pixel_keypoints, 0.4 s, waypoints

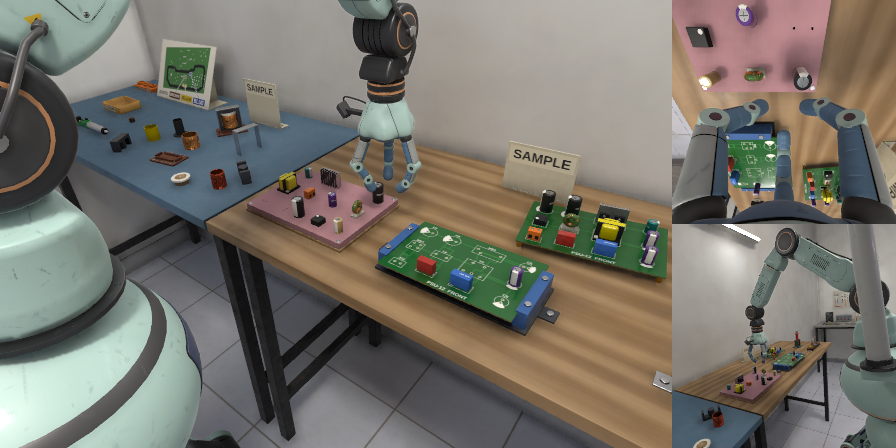R 90 -77 802, 7 83 55, 94 -24 26, 42, tips 0 -29 147, 25 15 147, -25 14 147. Base. Camera 467, -6 -83 -55

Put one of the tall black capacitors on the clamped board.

R539333550526430548553421545t500500500i500500500m500500500
